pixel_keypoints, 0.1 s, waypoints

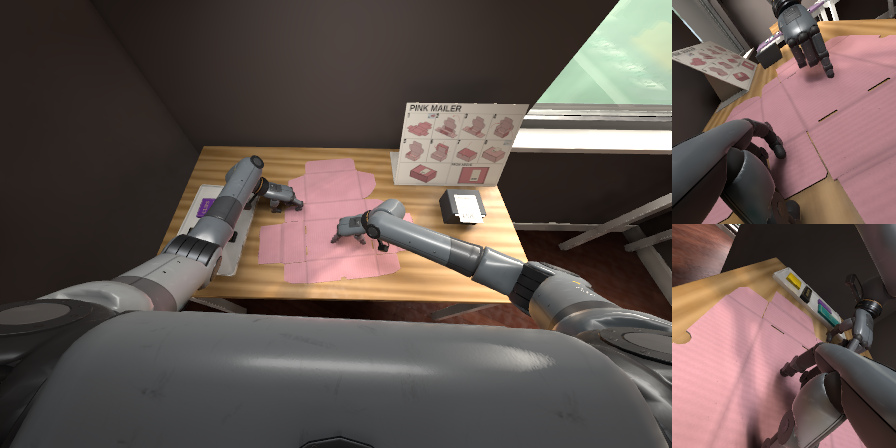R 41 56 798, -1 43 90, -99 -14 5, 65, tips 17 -10 123, 28 98 126, 6 44 75, -13 40 66. L -182 -54 869, 8 52 85, -98 20 -3, 33, tips 17 -13 110, 27 -80 111, 6 -44 75, -13 -40 67. Base. Head 3 61. Camera 1542, 0 -48 -88

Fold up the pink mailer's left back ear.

R513503514521526511501522511t500503501i500504498m500500500r500500500 L443448503445480502461475504t500500500i501500500m500500500r500500500 E500498
